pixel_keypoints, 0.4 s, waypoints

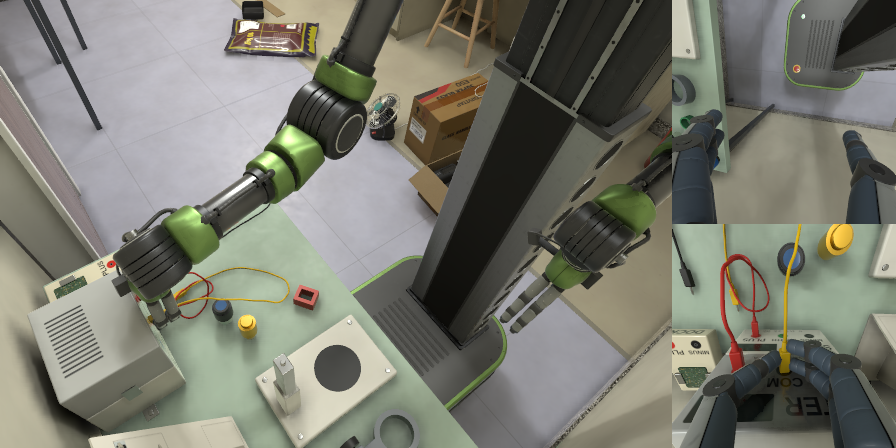R -308 152 784, -10 65 75, 68 60 -43, 4, tips 0 -11 144, 12 11 146, -12 11 146. L 360 142 810, -20 67 72, 78 -33 53, 126, tips 0 75 145, 12 -74 147, -12 -74 147. Base. Camera 873, 4 -59 -81

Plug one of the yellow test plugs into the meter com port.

R302575493314627491319639494t500520489i500484492m500482491 L736556500718592500674643500 B500500500
